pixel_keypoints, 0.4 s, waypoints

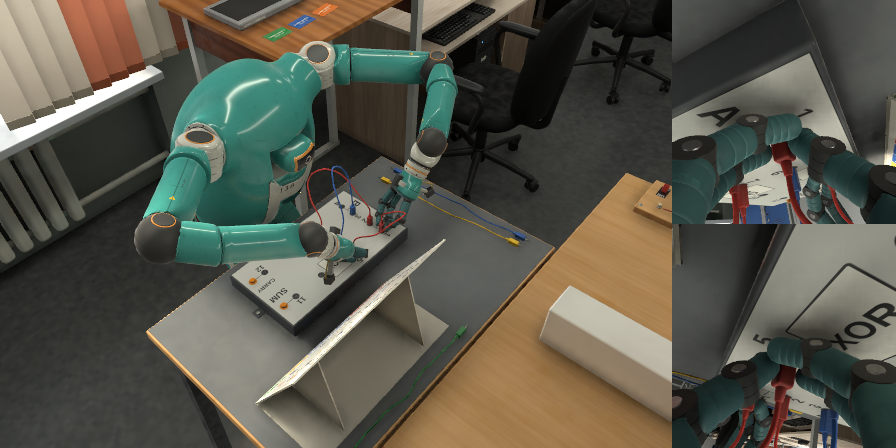R 40 75 1401, 39 18 90, -92 -2 40, 1, tips 0 -12 144, 12 -1 142, -12 15 147. L 127 0 1466, -44 84 31, 32 47 -82, 1, tips 0 11 144, 12 2 141, -12 -15 147. Base. Camera 1109, -5 -70 -71

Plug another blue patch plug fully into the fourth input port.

R492530487518543486504541490t500494501i500518505m500502500 L574426496554492493549483501t500505501i500484505m500498500 B500500500
